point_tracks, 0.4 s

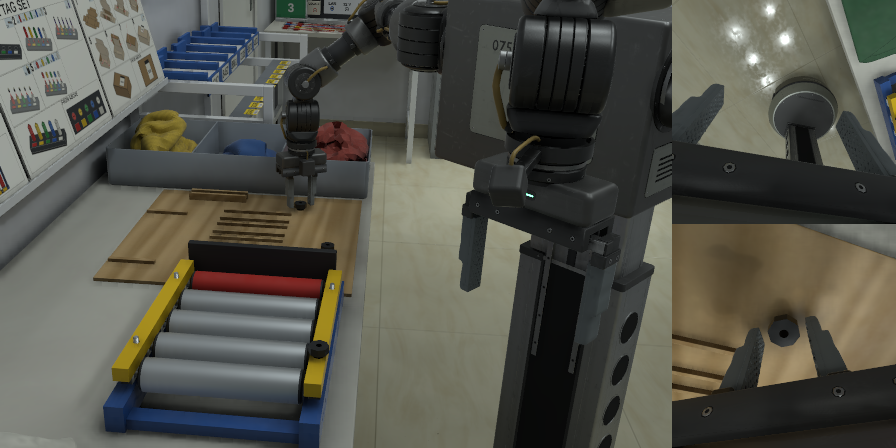R -84 -55 1808, -3 92 39, 91 -14 40, 42. L 168 68 671, -3 92 39, -68 -31 66, 110. Base. Camera 691, 3 -92 -39
0: (300.5, 151.7, 1.761)
1: (287.6, 201.5, 1.795)
2: (311.6, 198.3, 1.820)
10: (543.9, 171.0, 0.624)
11: (466.3, 273.6, 0.714)
12: (591.6, 328.9, 0.628)
base: (0.000, 0.000, 0.000)

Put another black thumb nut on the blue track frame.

0: (300.4, 155.0, 1.764)
1: (287.4, 204.7, 1.799)
2: (311.4, 201.4, 1.823)
10: (543.9, 171.0, 0.624)
11: (466.3, 273.7, 0.714)
12: (591.5, 328.9, 0.628)
